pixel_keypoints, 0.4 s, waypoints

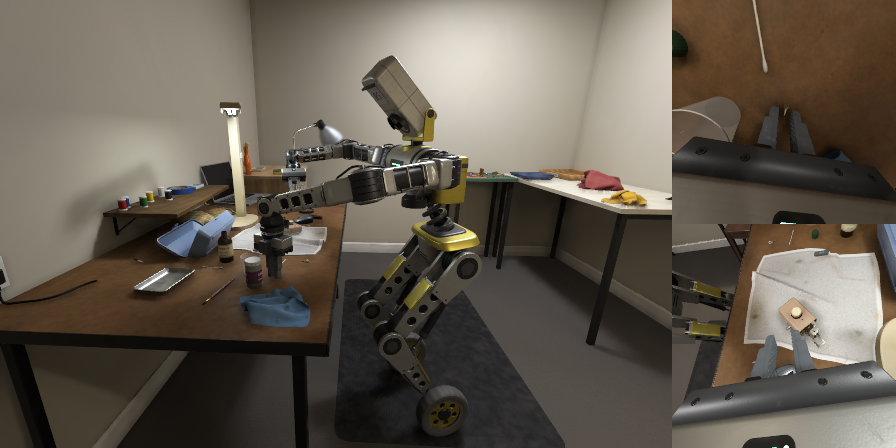R -185 -146 1459, 13 86 -49, -98 5 -17, 22. L -185 148 972, -1 96 28, 86 15 -49, 16. Base. Camera 424, 0 -96 -28

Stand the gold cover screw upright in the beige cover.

R457420500 L436516501441574505436572496 B500500500
